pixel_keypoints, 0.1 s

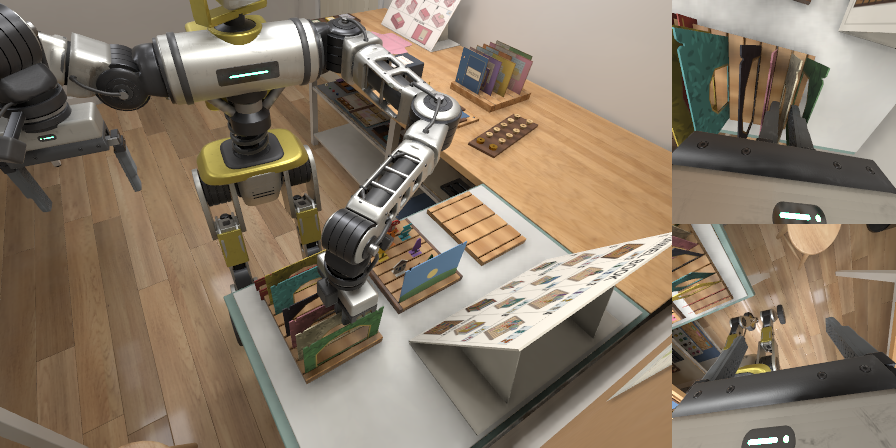R -359 -48 525, -2 68 73, -92 27 -27, 110. L 14 159 640, -2 68 73, 50 64 -58, 14. Base. Camera 700, 2 -68 -73

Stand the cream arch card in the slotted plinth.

R208340500 L509573500510637506504624494 B500500500
